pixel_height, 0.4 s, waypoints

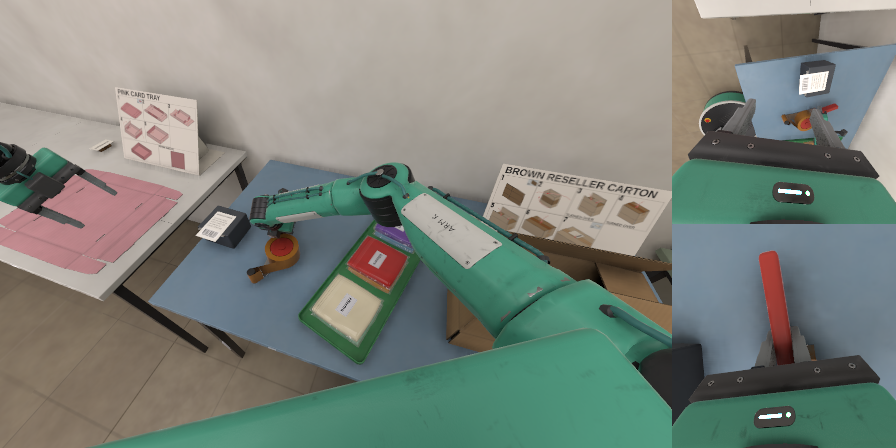R -182 683 562, 8 91 41, 98 0 -18, 22. L -534 384 386, 21 95 23, 50 -30 81, 81. Base. Head -11 49. Camera 699, 0 75 66, 100 0 0

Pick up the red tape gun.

R283229022500500499478 L092205314 B501501501
